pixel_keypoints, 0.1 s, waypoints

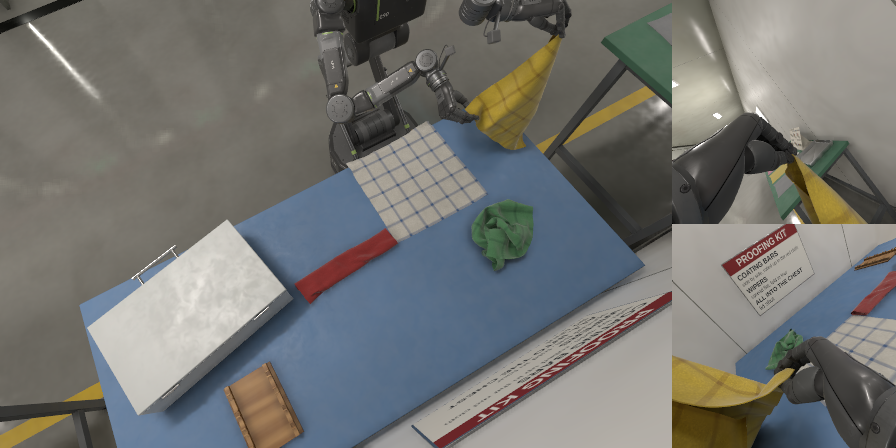R 428 -336 1177, 89 42 16, -35 87 -34, 0, tips 17 49 120, 24 57 126, 6 46 121, -10 43 56, -22 42 51. L 550 -475 932, 76 30 58, -64 24 73, 0, tips 17 -44 125, 27 -49 125, 6 -46 125, -10 -43 56, -22 -42 51. Base. Camera 2019, -6 -38 -92

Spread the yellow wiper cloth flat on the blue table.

R602309486635333491634340490t501515492i497486494m499497497r500500500l501500500 L699163503717215502725208502t502468485i491515493m498513492r500500500l501501501 B500499500
